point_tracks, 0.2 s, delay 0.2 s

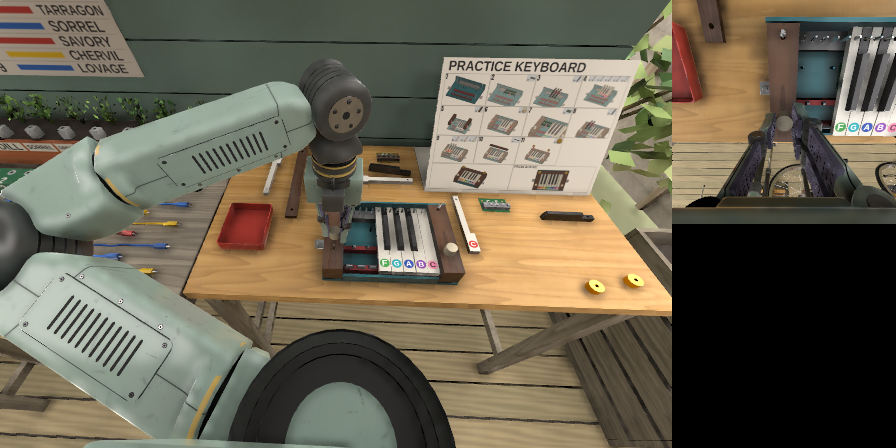R -3 8 502, 0 61 79, 100 3 -2, 20. Base. Camera 496, 0 -62 -78
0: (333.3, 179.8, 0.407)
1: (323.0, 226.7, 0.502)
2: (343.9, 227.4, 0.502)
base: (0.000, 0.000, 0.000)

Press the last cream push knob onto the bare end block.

0: (332.1, 189.7, 0.409)
1: (327.4, 235.2, 0.503)
2: (337.9, 235.6, 0.503)
